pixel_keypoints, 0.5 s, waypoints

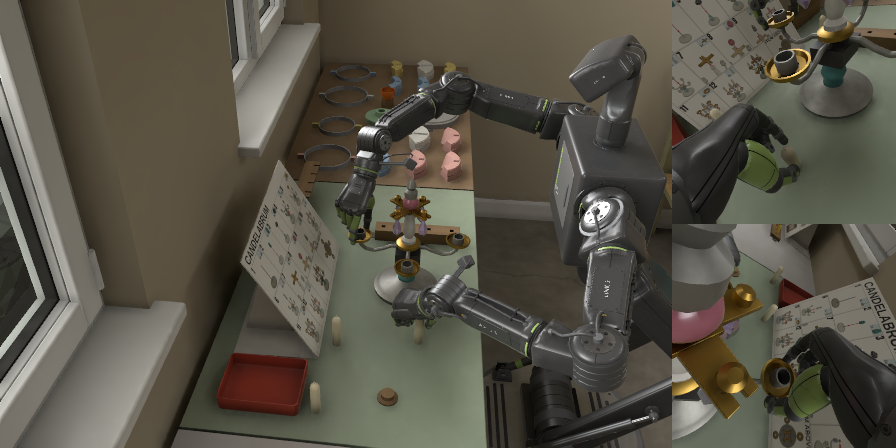R 57 21 1627, 1 82 57, -47 51 -72, 34, tips 16 13 124, 14 79 125, 6 45 63, -10 43 56, -22 42 51. L 184 212 1508, 22 62 75, 79 34 -51, 18, tips 15 -23 124, 15 -70 126, 6 -43 74, -10 -40 66, -21 -39 60. Base. Camera 1106, -2 -82 -57

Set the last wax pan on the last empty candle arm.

R523448501526506498520518505t499516498i502485498m500499501r500500500l500500500 L574597500587645501575636499t500500500i500500500m500500500r500500500l500500500 B500500500
